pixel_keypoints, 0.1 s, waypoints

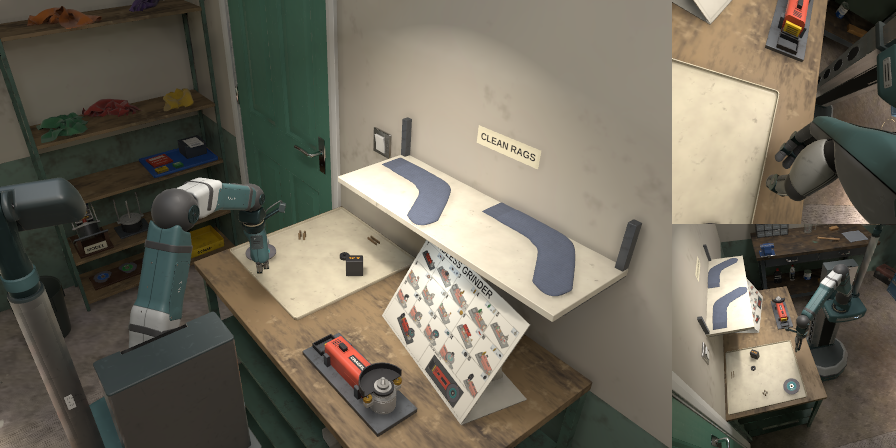R -217 106 1718, -3 36 93, 8 93 -35, 21, tips 15 29 124, 21 65 125, 4 65 125. Base. Camera 1139, -2 -84 -54

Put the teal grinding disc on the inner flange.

R424532500427543499428558501t500500500i500500500m500500500 B523500500
